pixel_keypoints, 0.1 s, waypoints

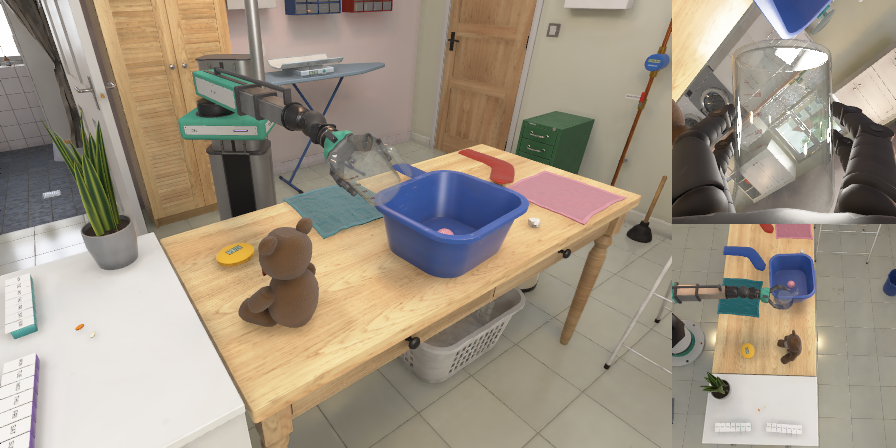R 73 -128 948, 55 59 -59, 70 -71 -5, 100, tips 18 -59 147, 18 57 147, -18 60 147, -18 -61 147. Camera 614, -1 -86 -50

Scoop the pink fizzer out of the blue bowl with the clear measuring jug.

R514383504535443523556387495t500529500i500457496m500457498r500544498
